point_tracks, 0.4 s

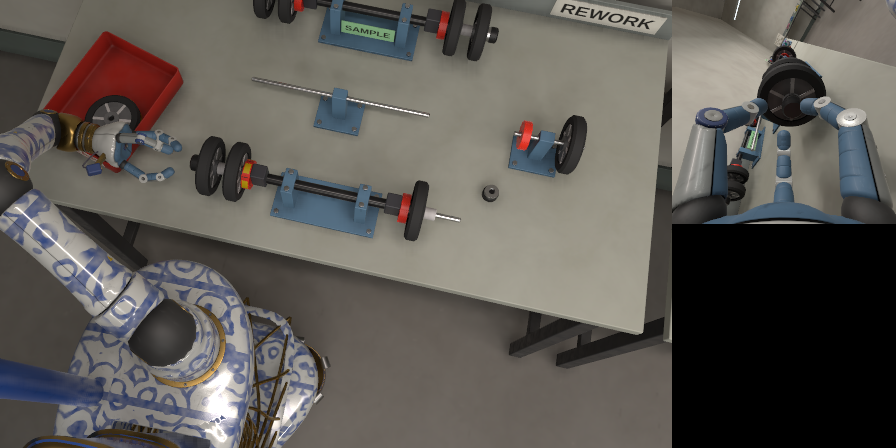R -331 -136 1290, 97 22 -3, -4 30 95, 44, tips 0 -30 147, 26 15 147, -26 15 147. Base. Camera 1293, 0 -30 -95
0: (110.1, 141.6, 1.294)
1: (164.9, 148.2, 1.260)
2: (171.6, 160.9, 1.321)
3: (0.000, -0.030, 0.147)
4: (0.026, 0.015, 0.147)
5: (-0.026, 0.015, 0.147)
base: (0.000, 0.000, 0.000)

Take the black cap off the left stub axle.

0: (115.8, 143.4, 1.305)
1: (170.3, 150.1, 1.271)
2: (176.7, 162.6, 1.332)
